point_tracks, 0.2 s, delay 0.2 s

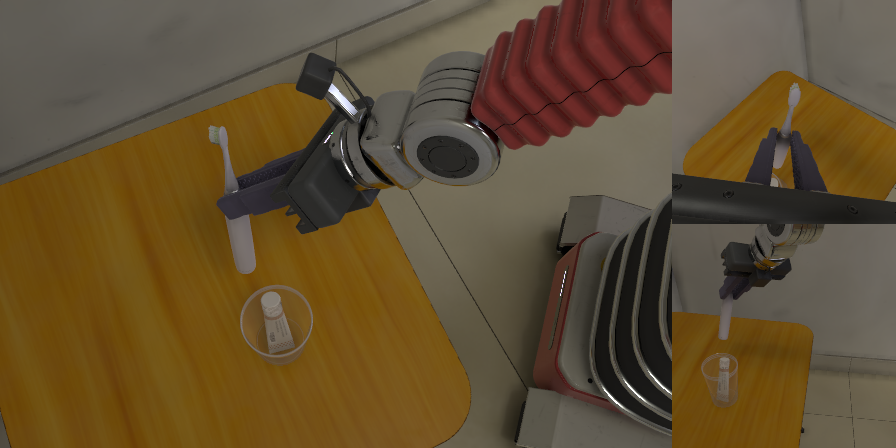R -98 -28 716, -70 18 69, 43 -67 61, 21. Camera 1388, 4 -36 -93
0: (319.2, 167.2, 0.633)
1: (228.8, 208.5, 0.704)
2: (249.3, 182.5, 0.729)

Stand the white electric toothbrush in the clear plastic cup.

0: (334.0, 219.5, 0.611)
1: (239.7, 258.2, 0.680)
2: (241.9, 238.9, 0.688)
